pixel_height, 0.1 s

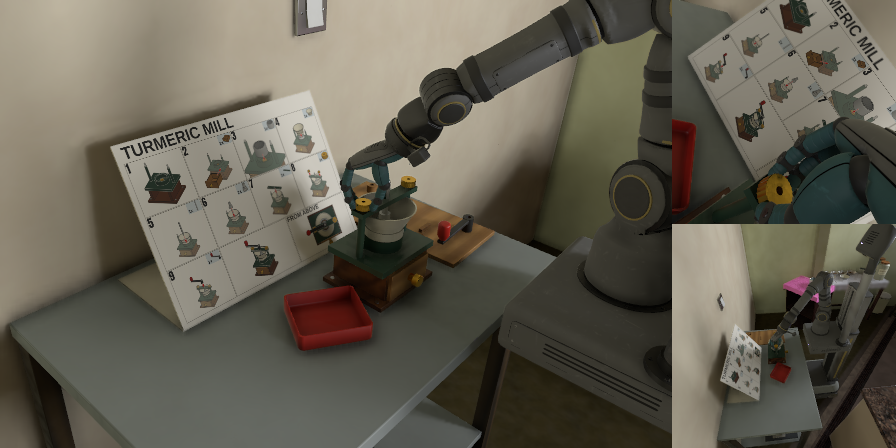R 68 462 866, 1 100 -1, -92 2 39, 18, tips 12 25 104, 19 56 105, 3 55 105. Base. Camera 640, 2 50 86, 100 -5 0

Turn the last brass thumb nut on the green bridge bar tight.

R363202178502554501485t503518494i498488497m500495499 B500500500
